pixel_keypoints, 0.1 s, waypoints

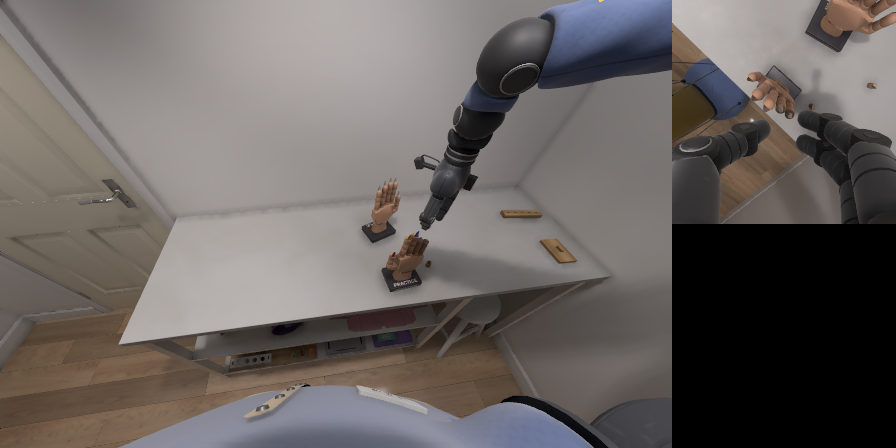R 254 -17 598, 0 66 75, 63 -58 51, 29, tips 0 -27 176, 15 24 178, -15 25 178. Base. Camera 1608, 0 -67 -75

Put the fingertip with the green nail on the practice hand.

R616416510595478515603467501t500501500i500500500 B500500500
